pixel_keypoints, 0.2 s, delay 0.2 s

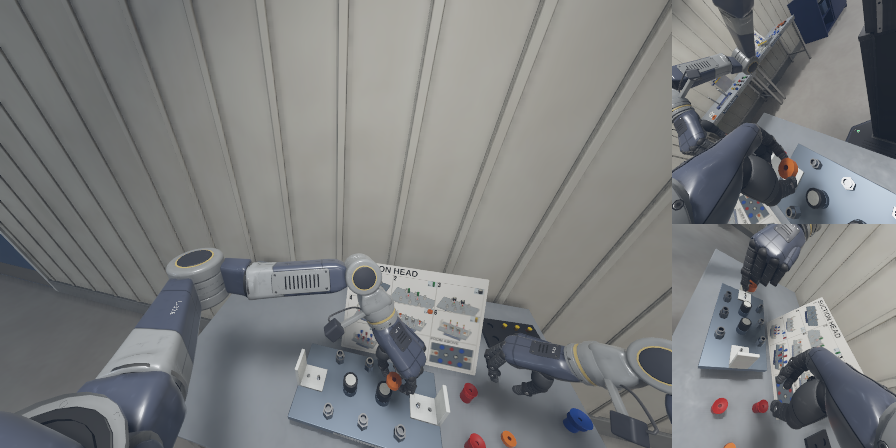R 355 325 464, 0 84 54, -71 -38 59, 23, tips 15 28 125, 23 66 126, 6 65 125, -10 40 66, -22 39 60. L 118 315 455, 1 84 54, -71 -38 60, 13, tips 15 -28 124, 15 -66 125, 6 -45 63, -10 -43 56, -22 -42 51. Base. Camera 766, 0 -84 -54

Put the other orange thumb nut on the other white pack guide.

R699686505685747501658718508t500500500i500500500r500500500l500500500 L570681503556723494564735511t501484495i502517495m500500500r500501500l501501500 B499506507
